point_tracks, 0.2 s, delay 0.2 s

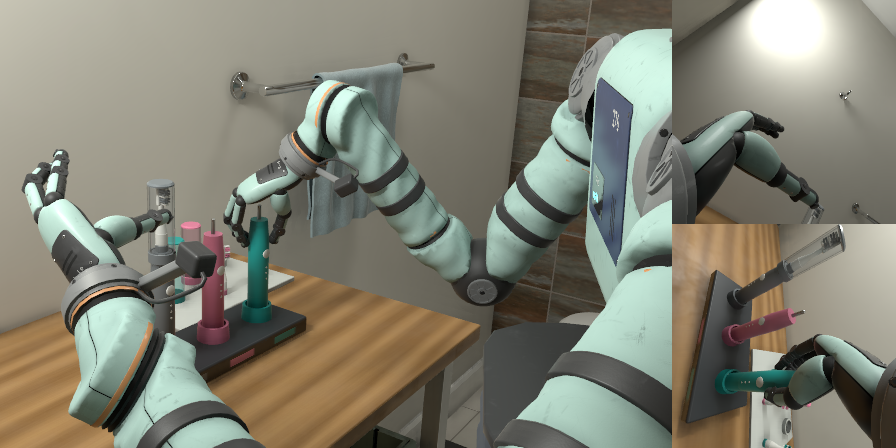R -103 17 1064, -10 80 59, -98 1 -17, 24, tips 13 19 105, 18 56 105, 4 55 105. L -193 -29 689, 14 -45 88, 88 47 10, 81, tips 13 10 103, 18 -89 104, 3 -89 105. Camera 482, 5 -95 -30
0: (260.6, 158.7, 0.993)
1: (273.5, 235.4, 1.068)
2: (240.2, 235.9, 1.060)
3: (0.013, 0.019, 0.105)
4: (0.018, 0.056, 0.105)
5: (0.004, 0.055, 0.105)
10: (45.0, 258.3, 0.583)
11: (162.0, 217.2, 0.694)
12: (55.3, 161.4, 0.684)
13: (0.013, 0.010, 0.103)
14: (0.018, -0.089, 0.104)
15: (0.003, -0.089, 0.105)

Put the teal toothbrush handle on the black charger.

0: (260.8, 157.4, 0.993)
1: (279.2, 234.2, 1.069)
2: (234.7, 234.8, 1.059)
3: (0.013, 0.012, 0.105)
4: (0.018, 0.066, 0.105)
5: (0.004, 0.066, 0.105)
10: (45.0, 258.3, 0.583)
11: (162.0, 217.2, 0.694)
12: (55.4, 161.3, 0.684)
